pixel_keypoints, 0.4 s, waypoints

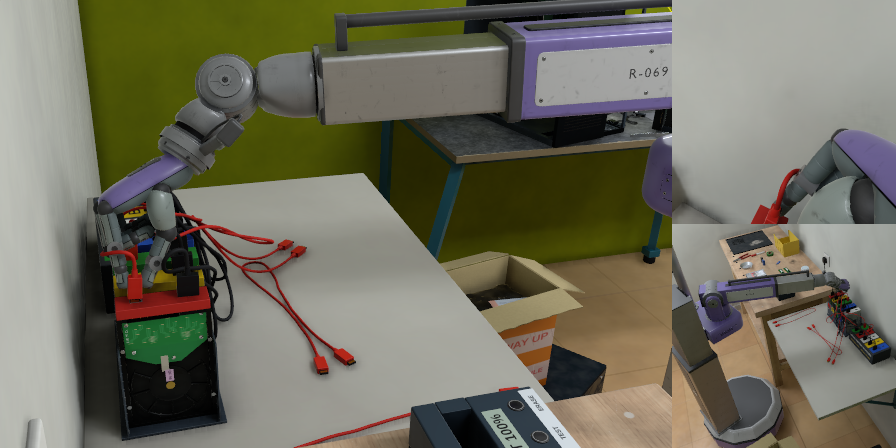R -215 56 834, 3 100 6, -95 5 -31, 0, tips 16 38 122, 16 61 122, 7 32 70, -8 29 64, -17 31 57. Base. Camera 604, 2 -90 -43

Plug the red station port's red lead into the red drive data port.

R295420502312584503289587502t506539475i507460479m500500501r500500498l501500501 B500500500
